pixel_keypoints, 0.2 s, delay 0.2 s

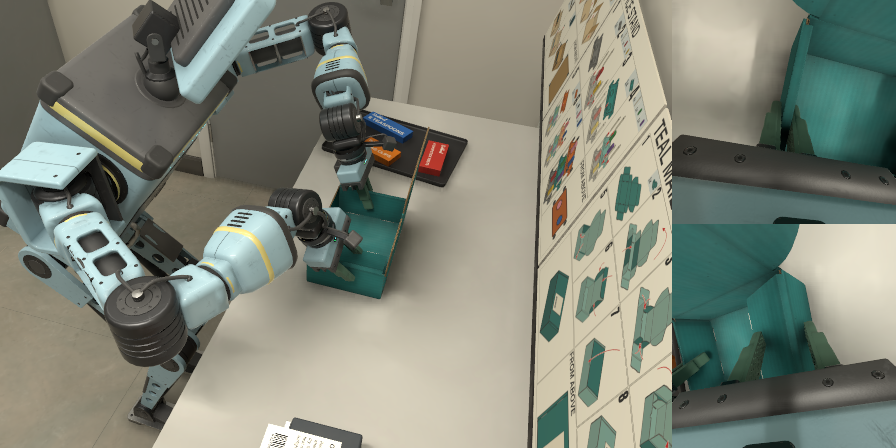R 31 76 1132, 48 49 73, -27 87 -41, 48. L 75 -51 1305, 32 76 57, -28 65 -71, 9. Base. Camera 893, 4 -73 -68

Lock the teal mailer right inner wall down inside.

R485512517518543511510583508 L516401500530470502533461498
